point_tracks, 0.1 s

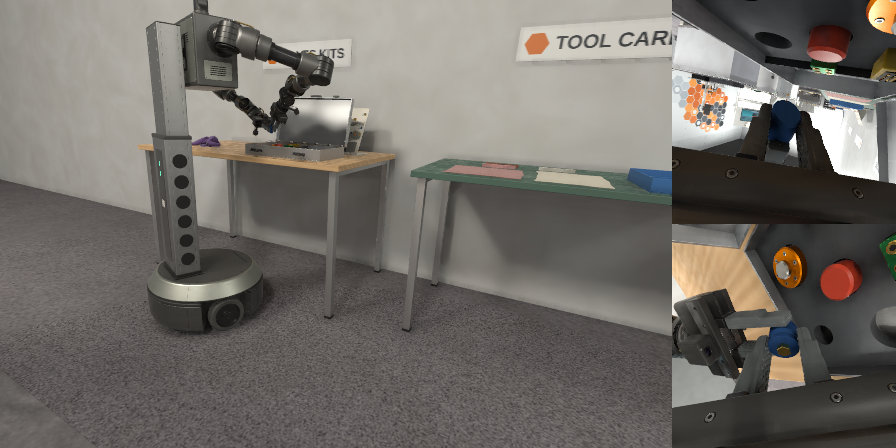R -337 -523 1931, -46 51 73, 41 84 -34, 28. L -350 -511 1951, 56 59 -58, 78 -15 60, 26. Base. Camera 1007, 4 -96 -28
0: (279.8, 108.9, 1.844)
1: (270.5, 122.2, 1.939)
2: (273.7, 128.9, 1.923)
10: (260.6, 119.4, 2.021)
11: (274.1, 128.7, 1.965)
12: (266.6, 128.6, 1.937)
base: (0.000, 0.000, 0.000)

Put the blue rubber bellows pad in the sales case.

0: (279.8, 108.7, 1.844)
1: (270.7, 122.3, 1.939)
2: (273.6, 128.4, 1.924)
10: (260.7, 119.4, 2.021)
11: (276.1, 128.7, 1.972)
12: (264.6, 128.6, 1.930)
